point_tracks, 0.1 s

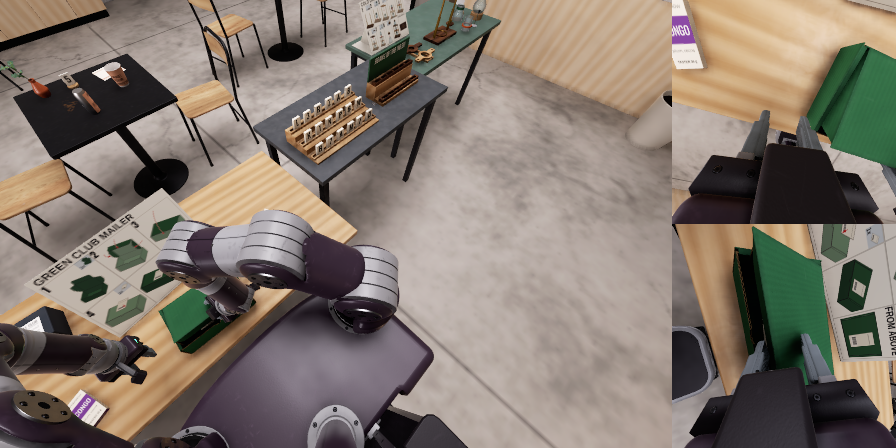R -377 260 850, -60 33 73, -58 -80 -12, 47. L -535 377 754, -6 49 87, 62 -67 42, 40. Base. Camera 1755, 0 -52 -86
0: (225.7, 302.0, 0.762)
1: (220.8, 314.7, 0.854)
2: (207.1, 298.2, 0.846)
10: (113.4, 356.6, 0.649)
11: (151.3, 349.9, 0.766)
12: (131.5, 368.9, 0.741)
base: (0.000, 0.000, 0.000)

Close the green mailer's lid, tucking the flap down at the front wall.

0: (216.3, 301.3, 0.750)
1: (222.8, 318.7, 0.845)
2: (206.7, 298.2, 0.851)
10: (97.5, 364.4, 0.637)
11: (134.9, 355.8, 0.755)
12: (111.1, 371.3, 0.731)
